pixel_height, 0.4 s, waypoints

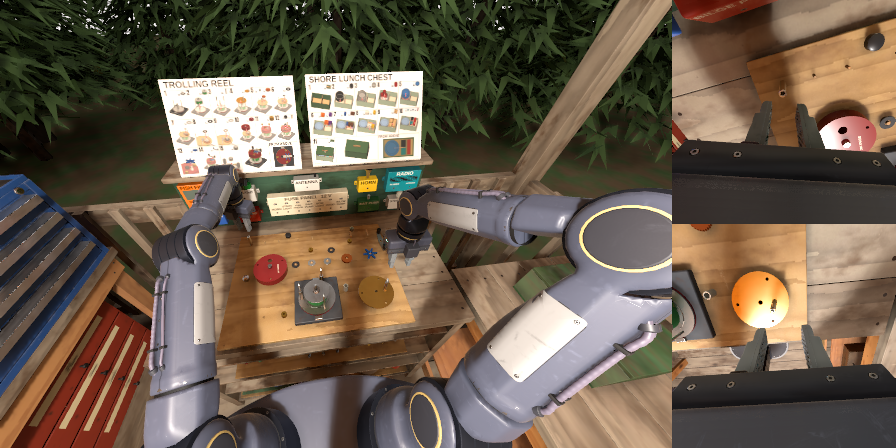R 186 538 388, 0 100 0, 99 0 13, 40. L -346 603 595, 0 100 0, 98 0 -22, 27. Base. Camera 722, 0 70 71, 100 0 0

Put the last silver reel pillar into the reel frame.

R399261184 L247235063500500500500 B500500500
